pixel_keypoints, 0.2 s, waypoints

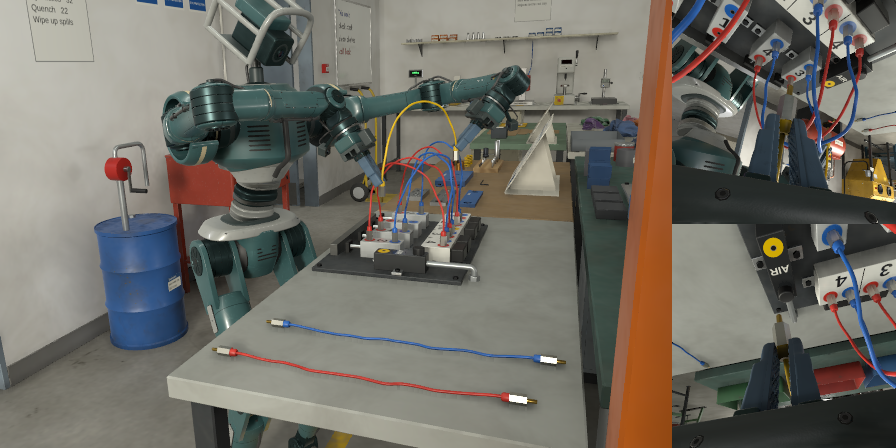R 97 -101 1318, 54 84 0, 38 -24 89, 11. L 315 -201 1461, -64 76 8, 16 24 -96, 10. Base. Camera 469, -3 -97 -26

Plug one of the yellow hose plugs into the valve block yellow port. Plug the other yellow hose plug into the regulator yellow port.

R513405512540471516543469509 L652363513623417516620415509 B500500500
